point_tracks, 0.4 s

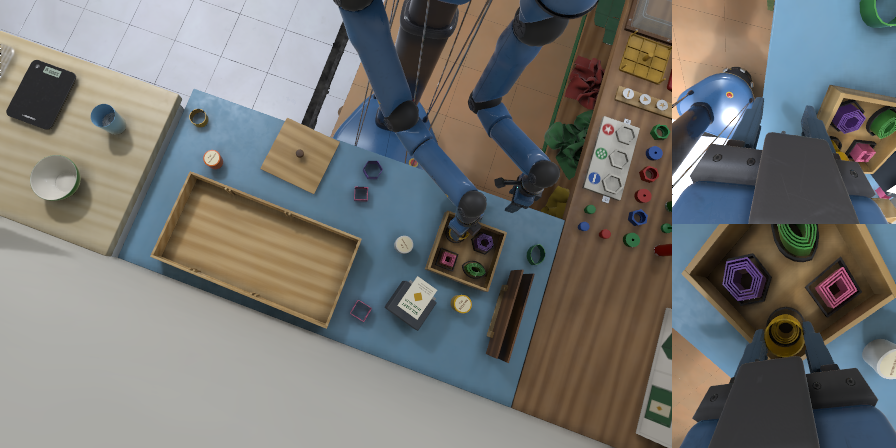R 409 22 1306, 16 34 93, -77 63 -9, 50. L 576 -76 1312, 4 27 96, -33 91 -24, 53. Base. Camera 1371, 0 -15 -99
0: (465.9, 216.7, 1.195)
1: (468.7, 223.0, 1.309)
2: (452.8, 236.6, 1.302)
10: (527.0, 186.7, 1.196)
11: (509.0, 210.0, 1.303)
12: (513.9, 189.8, 1.321)
base: (0.000, 0.000, 0.000)

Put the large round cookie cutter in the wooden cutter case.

0: (465.2, 216.7, 1.200)
1: (467.0, 224.0, 1.314)
2: (453.4, 235.6, 1.308)
10: (527.3, 186.7, 1.196)
11: (509.3, 210.0, 1.303)
12: (514.2, 189.8, 1.321)
